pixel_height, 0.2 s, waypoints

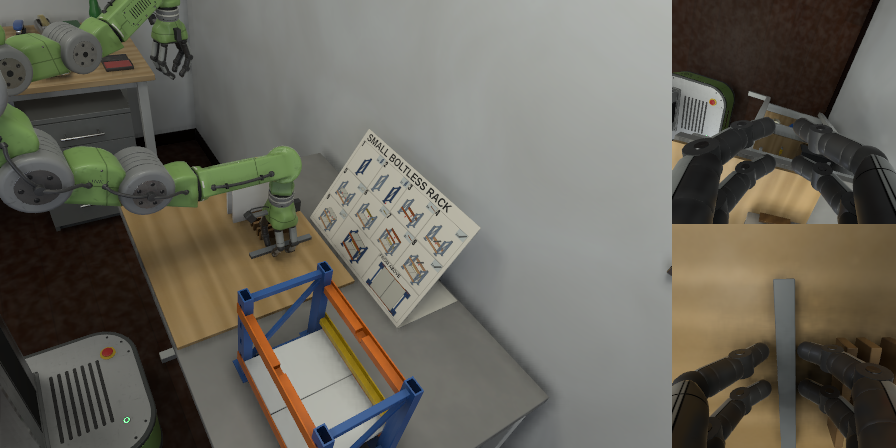R -38 846 865, 0 100 1, -53 0 85, 23, tips 18 -19 146, 18 20 146, -18 20 146, -18 -20 146. L -395 623 1317, 0 100 0, 68 0 74, 14, tips 18 15 147, 18 -15 147, -18 -15 147, -18 15 146. Base. Camera 872, 9 65 75, 99 -13 0

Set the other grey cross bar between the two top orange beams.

R277244026500500500495t500504500i500495500m500496500r500504500 L172070249500500500499i500500500m500500500r500500500 B500500500
